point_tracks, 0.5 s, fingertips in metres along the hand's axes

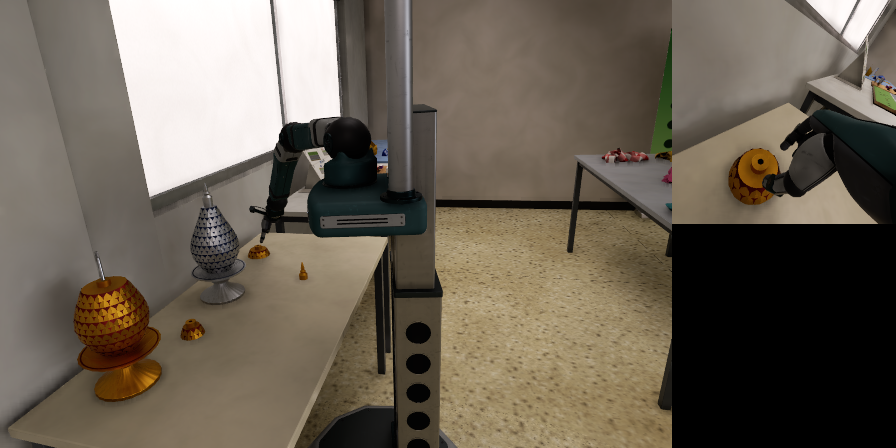R -312 56 1792, -32 90 31, -4 -34 94, 28, tips 15 17 124, 15 76 125, 6 44 74. Base. Camera 677, -6 -95 -31
0: (269.5, 210.7, 1.755)
1: (261.2, 238.3, 1.769)
2: (262.6, 234.2, 1.814)
3 thumb: (0.015, 0.017, 0.124)
4 index: (0.015, 0.076, 0.125)
5 middle: (0.006, 0.044, 0.074)
base: (0.000, 0.000, 0.000)

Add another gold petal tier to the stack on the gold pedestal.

0: (265.3, 216.6, 1.768)
1: (257.4, 243.2, 1.790)
2: (258.2, 240.5, 1.818)
3 thumb: (0.015, 0.030, 0.124)
4 index: (0.015, 0.064, 0.125)
5 middle: (0.006, 0.044, 0.073)
